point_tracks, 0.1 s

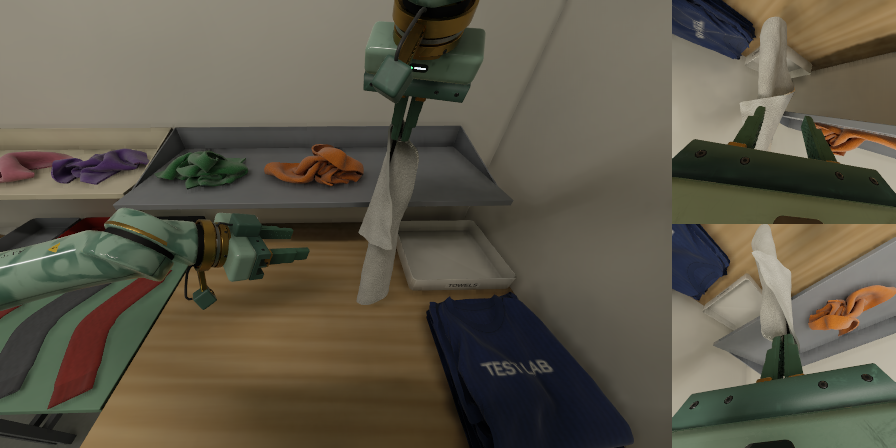R 97 -139 331, 8 37 93, -96 -23 17, 4. L -78 35 405, 72 4 70, -58 -53 62, 52. Base. Head 0 40. Camera 639, 0 -77 -64
0: (424.7, 36.6, 0.219)
1: (409.1, 130.4, 0.328)
2: (392.8, 127.8, 0.333)
10: (221.1, 243.6, 0.322)
11: (283.6, 231.2, 0.427)
12: (301.7, 254.4, 0.383)
base: (0.000, 0.000, 0.000)
head: (-0.001, 0.699)

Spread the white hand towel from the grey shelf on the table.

0: (423.2, 40.7, 0.224)
1: (407.3, 133.6, 0.332)
2: (392.9, 129.8, 0.337)
10: (227.4, 249.5, 0.324)
11: (286.5, 233.3, 0.431)
12: (306.4, 255.8, 0.388)
